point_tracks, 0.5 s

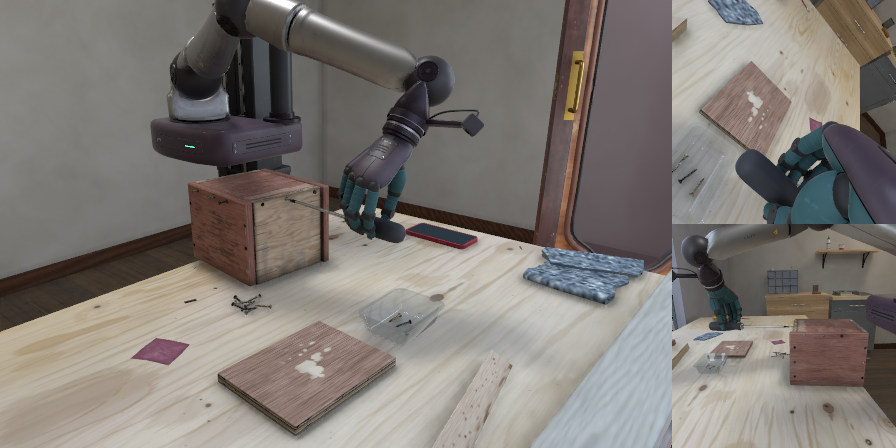R 61 3 814, -8 89 45, -68 29 -67, 23, tips 15 27 124, 22 64 125, 4 65 125, -12 61 121, -28 61 109. Camera 422, 0 -95 -32
0: (383.4, 151.3, 0.760)
1: (382.8, 220.9, 0.828)
2: (365.5, 228.8, 0.800)
3: (0.015, 0.027, 0.124)
4: (0.022, 0.064, 0.125)
5: (0.004, 0.065, 0.125)
6: (-0.012, 0.061, 0.121)
7: (-0.028, 0.061, 0.109)

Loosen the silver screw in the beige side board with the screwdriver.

0: (358.3, 165.6, 0.731)
1: (378.3, 219.1, 0.820)
2: (368.0, 231.0, 0.807)
3: (0.015, 0.062, 0.110)
4: (0.021, 0.044, 0.118)
5: (0.004, 0.054, 0.120)
6: (-0.012, 0.055, 0.119)
7: (-0.028, 0.062, 0.109)
